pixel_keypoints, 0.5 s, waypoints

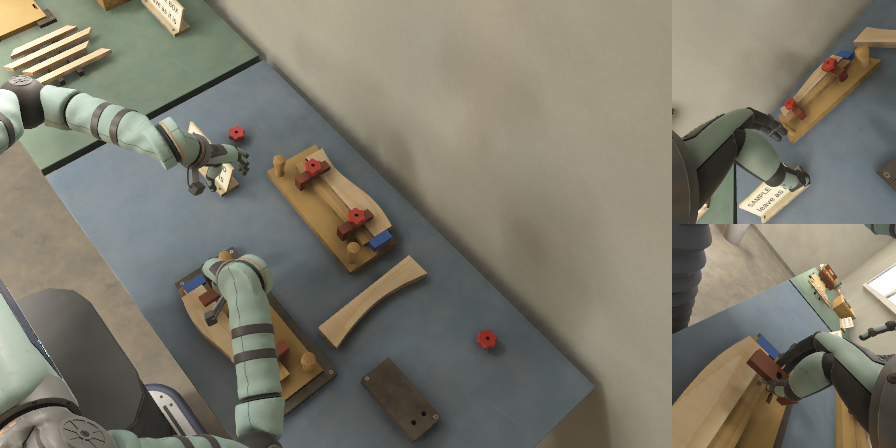R -229 127 1268, -4 52 85, -62 -69 38, 17, tips 13 24 105, 18 53 106, 4 54 105. L -217 -92 1302, -5 51 86, -77 53 -36, 58, tips 13 -4 104, 17 -75 105, 3 -75 105. Base. Camera 2066, 5 -51 -86

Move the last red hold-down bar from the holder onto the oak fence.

R377557508387605510381593506t502520493i498486495m500493497 L386375500375446499409415501t501500500m500500500 B500500500
